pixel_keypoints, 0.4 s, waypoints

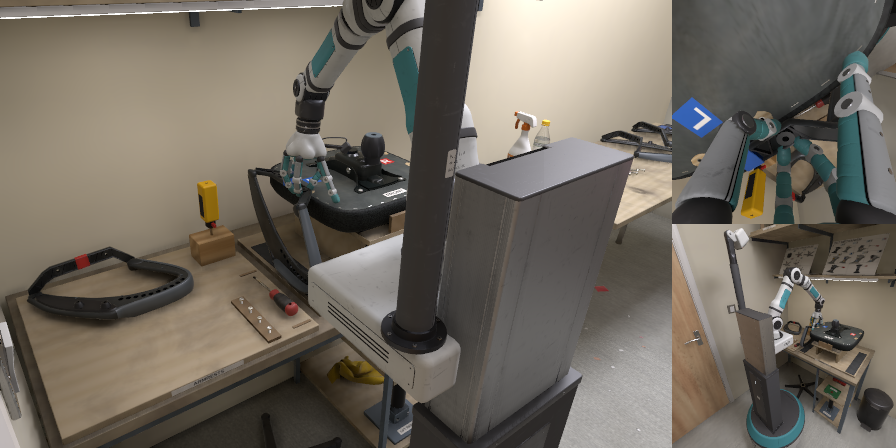R -85 -90 1312, -11 91 39, -78 16 -60, 23, tips 0 -19 145, 98 -32 141, 11 16 147, -12 16 147, -89 -29 145. Base. Camera 791, 2 -89 -46

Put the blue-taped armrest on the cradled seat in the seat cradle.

R470379501471447497461448504t500528481i502499499m500471484r500471484l500500500 B500500500
